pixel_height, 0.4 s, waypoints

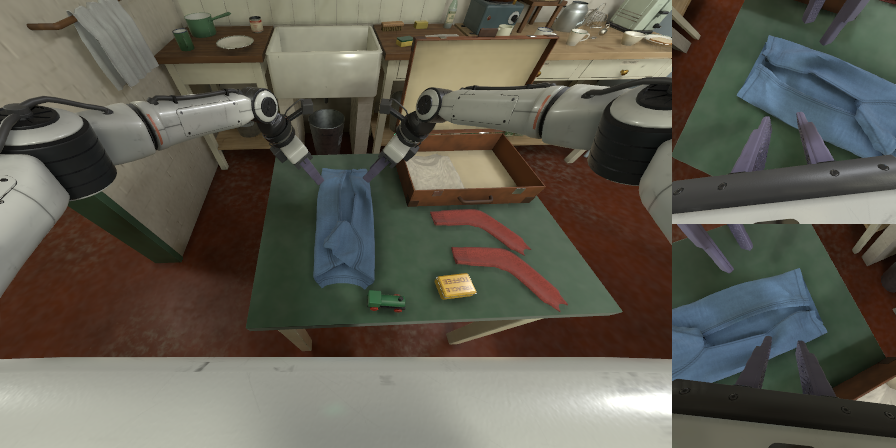R 108 469 519, -37 90 23, 52 0 86, 39. L -64 466 506, 36 91 21, 53 -1 -85, 41. Base. Head 0 55. Camera 561, 0 82 57, 100 0 0

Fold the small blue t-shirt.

R369172081500500500500 L318171082503507498500 B500500500
